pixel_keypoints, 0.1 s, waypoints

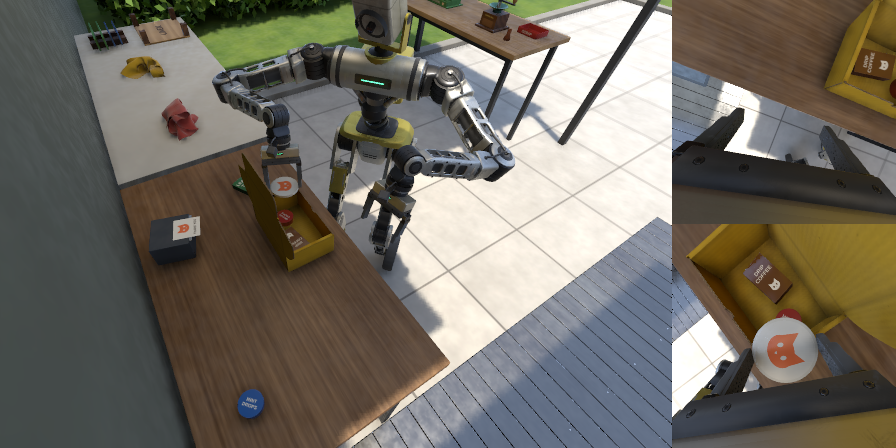R -163 -124 1048, 3 86 51, -99 10 -11, 87. L 122 6 937, -28 77 57, -65 -59 48, 105. Base. Camera 853, 2 -64 -77

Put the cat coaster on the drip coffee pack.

R453417442473471444441476445 L558449500 B500500500
